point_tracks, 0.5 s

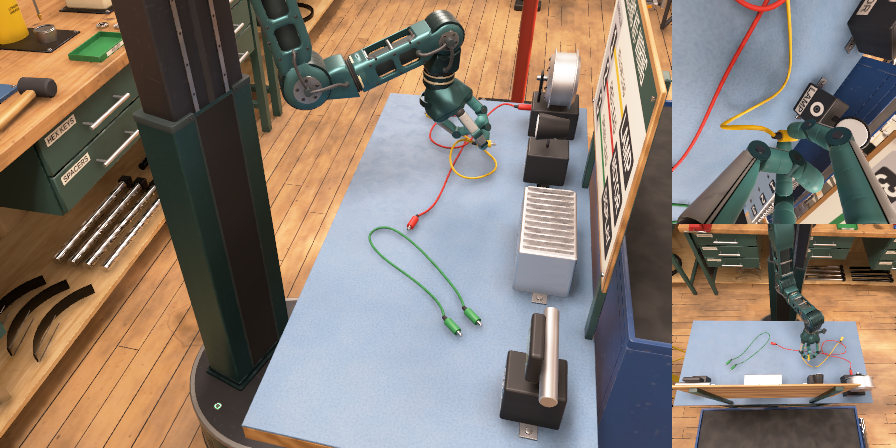R 289 -164 1260, 64 68 37, 72 -35 -60, 21, tips 0 29 104, 12 7 149, -12 7 149. Base. Camera 779, -6 -77 -64
0: (444.6, 96.6, 1.216)
1: (470.1, 145.7, 1.272)
2: (487.5, 136.9, 1.248)
3: (0.000, 0.029, 0.104)
4: (0.012, 0.007, 0.149)
5: (-0.012, 0.007, 0.149)
base: (0.000, 0.000, 0.000)

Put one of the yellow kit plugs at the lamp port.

0: (461.1, 101.5, 1.242)
1: (486.3, 149.3, 1.295)
2: (497.5, 144.2, 1.280)
4: (-0.002, -0.001, 0.141)
5: (0.002, -0.001, 0.141)
